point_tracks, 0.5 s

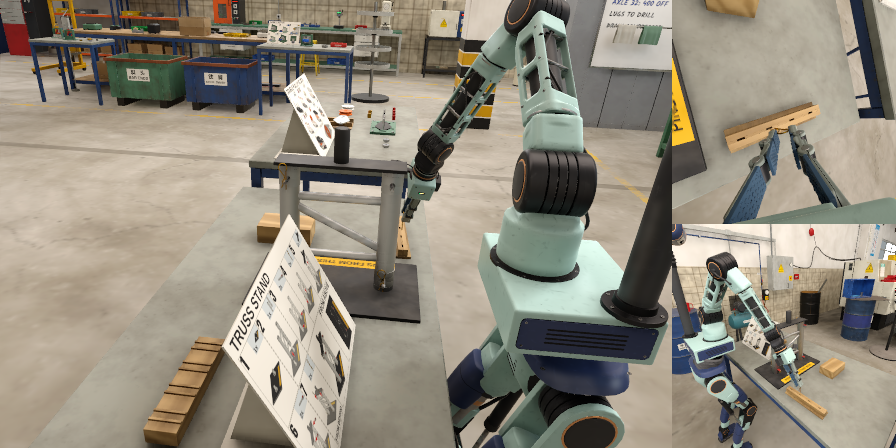R 207 -33 1405, -13 56 82, 8 -82 57, 19. Base. Camera 671, 4 -91 -42
0: (417.1, 185.9, 1.306)
1: (406.1, 217.0, 1.394)
2: (406.1, 206.2, 1.416)
base: (0.000, 0.000, 0.000)

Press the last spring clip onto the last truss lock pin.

0: (411.7, 145.0, 1.240)
1: (406.5, 177.8, 1.334)
2: (408.3, 172.5, 1.345)
